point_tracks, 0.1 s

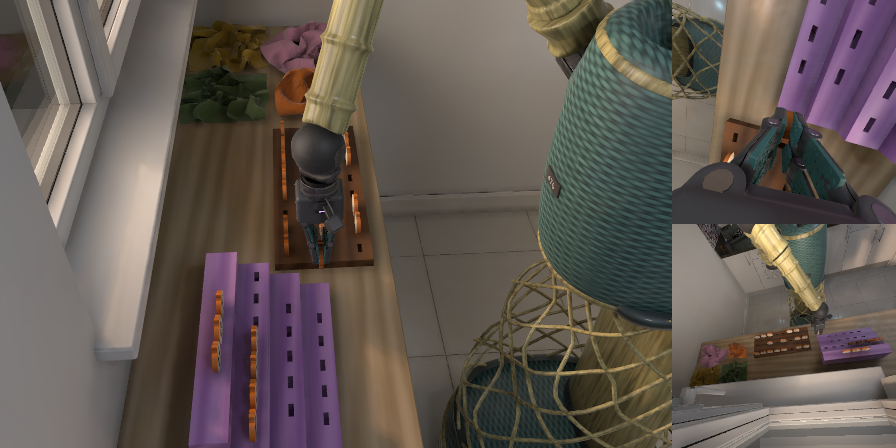R -28 43 1259, 0 71 70, -100 5 -5, 7. Camera 1026, 1 -72 -69
0: (318.5, 198.2, 1.175)
1: (327.0, 246.2, 1.260)
2: (312.1, 246.9, 1.258)

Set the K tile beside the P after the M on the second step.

0: (299.2, 209.1, 1.136)
1: (306.8, 258.4, 1.220)
2: (295.2, 258.9, 1.219)
